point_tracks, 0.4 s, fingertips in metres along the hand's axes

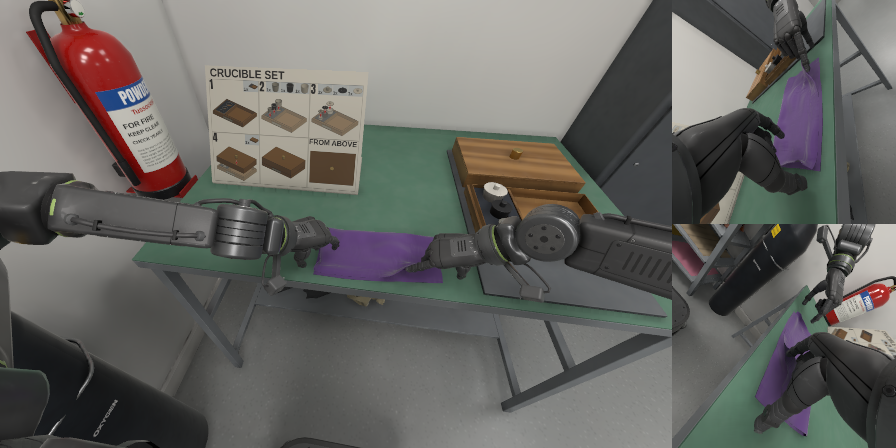R 194 95 526, -2 49 87, -99 -13 5, 60, tips 12 -10 103, 13 89 104, 5 36 62, -9 34 55, -18 33 50. L -36 62 538, 4 49 87, -86 46 -22, 39, tips 13 -5 105, 13 -77 105, 5 -36 63, -8 -33 56, -18 -33 50. Base. Camera 476, 0 -70 -72
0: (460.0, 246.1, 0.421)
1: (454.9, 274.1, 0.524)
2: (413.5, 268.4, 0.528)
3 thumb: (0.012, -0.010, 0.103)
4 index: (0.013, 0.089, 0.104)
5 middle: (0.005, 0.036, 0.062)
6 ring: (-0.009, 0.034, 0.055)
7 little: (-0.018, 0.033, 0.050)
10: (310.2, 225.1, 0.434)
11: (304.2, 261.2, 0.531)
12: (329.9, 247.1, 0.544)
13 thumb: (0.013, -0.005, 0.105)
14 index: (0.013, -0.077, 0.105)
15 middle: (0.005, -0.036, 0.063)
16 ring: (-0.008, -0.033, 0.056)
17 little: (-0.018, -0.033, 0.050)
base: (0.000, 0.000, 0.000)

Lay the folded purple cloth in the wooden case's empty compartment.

0: (466.9, 261.7, 0.387)
1: (453.1, 287.6, 0.490)
2: (422.5, 283.3, 0.493)
3 thumb: (0.013, 0.008, 0.104)
4 index: (0.012, 0.073, 0.105)
10: (333.5, 202.8, 0.444)
11: (325.4, 243.3, 0.540)
12: (346.8, 236.2, 0.547)
13 thumb: (0.013, -0.014, 0.104)
14 index: (0.013, -0.068, 0.105)
15 middle: (0.005, -0.036, 0.062)
16 ring: (-0.008, -0.033, 0.055)
17 little: (-0.018, -0.033, 0.049)
